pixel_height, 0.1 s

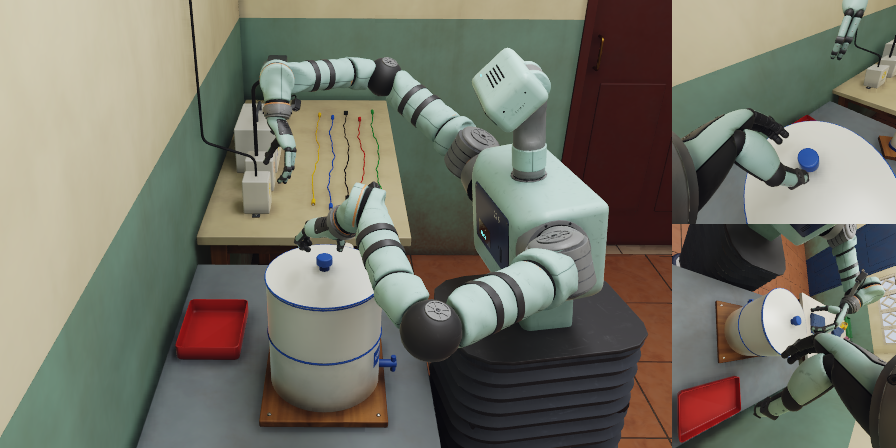R -134 653 1479, -37 93 -3, 53 19 -83, 69, tips 13 -2 105, 18 79 105, 4 80 105. L -21 709 1233, 10 86 49, 98 0 -20, 50, tips 13 -8 105, 18 -71 106, 4 -71 105. Base. Camera 1081, 0 47 88, 100 0 0

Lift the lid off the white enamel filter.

R274169428500500500499t500500500i500500500m500500500 L322250357500500500491t500495500i500504500m500504500 B500500500
